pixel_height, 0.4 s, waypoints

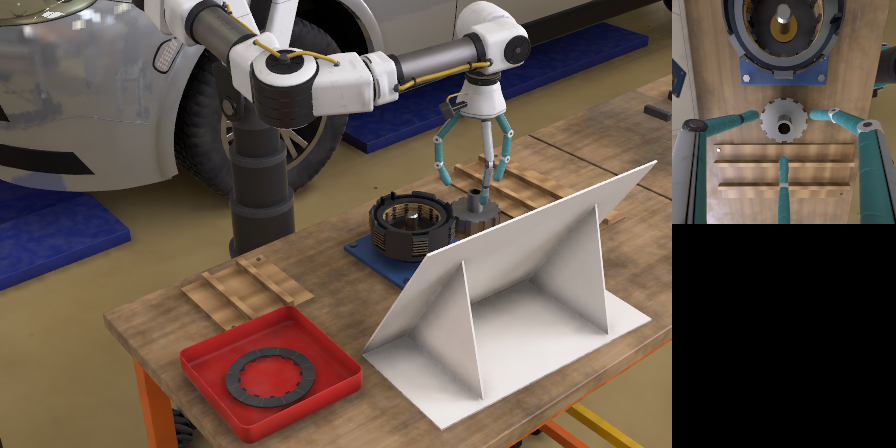R 229 822 1445, 0 100 0, -13 0 99, 90, tips 0 -50 199, 44 26 199, -46 26 200. Base. Camera 906, -1 53 85, 100 3 0

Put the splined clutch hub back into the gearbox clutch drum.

R475196058500499500463t500520500i483490500m518490500 B500500500
